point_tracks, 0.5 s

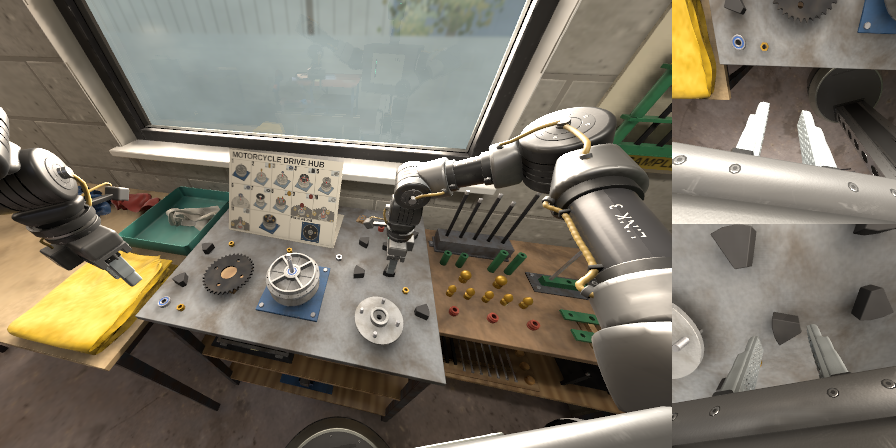R 169 118 691, 0 74 67, 20 -66 72, 50. L -405 98 430, 0 74 68, 93 26 -28, 33. Base. Head -7 43. Camera 614, 0 -74 -68
0: (397.2, 233.9, 0.610)
1: (389.7, 270.5, 0.666)
2: (390.1, 252.7, 0.717)
10: (75.0, 229.1, 0.349)
11: (133.3, 278.6, 0.423)
12: (115.0, 269.7, 0.437)
base: (0.000, 0.000, 0.000)
head: (-0.123, 0.745)

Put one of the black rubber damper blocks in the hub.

0: (396.7, 237.2, 0.624)
1: (389.1, 272.8, 0.680)
2: (390.0, 255.2, 0.730)
10: (75.2, 229.1, 0.349)
11: (133.4, 278.5, 0.422)
12: (115.1, 269.7, 0.437)
